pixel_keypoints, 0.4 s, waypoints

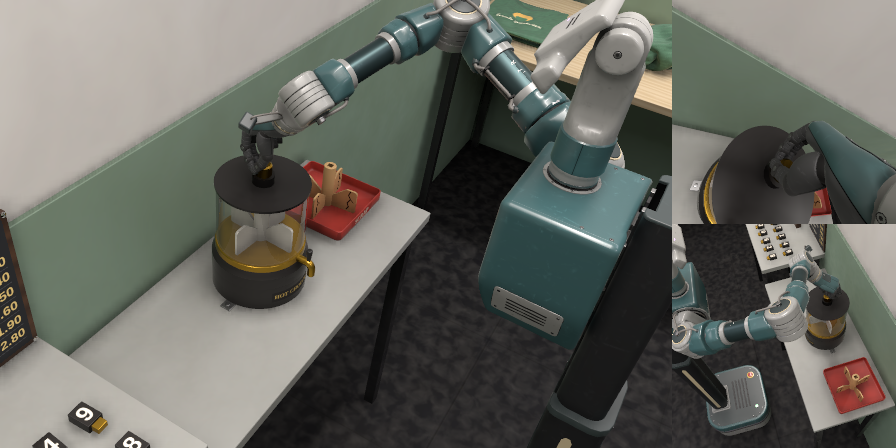R -145 -108 1308, -11 77 63, -61 -56 57, 3, tips 27 44 119, 23 58 124, 6 66 125, -10 43 56, -22 42 51. Base. Camera 1054, 10 -77 -64

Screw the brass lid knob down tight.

R428322493436415489416395498t485475504i501512501m501510500r500499502l501500500 B500500499
